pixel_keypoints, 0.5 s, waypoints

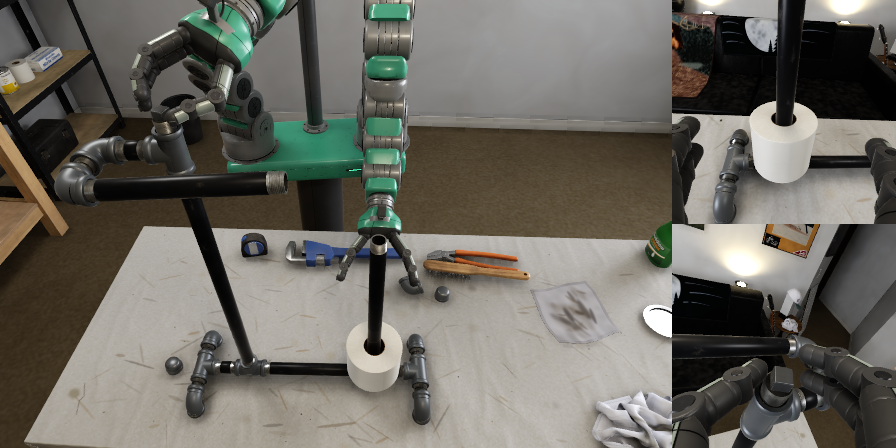R -208 -143 519, -51 81 -31, -85 -52 3, 25, tips 0 -22 145, 12 20 146, -12 20 147. L 85 107 895, -8 91 -40, -99 -4 10, 126, tips 0 75 146, 12 -74 147, -12 -74 147. Camera 925, -4 -72 -70

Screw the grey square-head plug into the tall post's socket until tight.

R375219514344336506310311497t500500500i500499500m500500500 L542496500t500500500i500501500m500500500
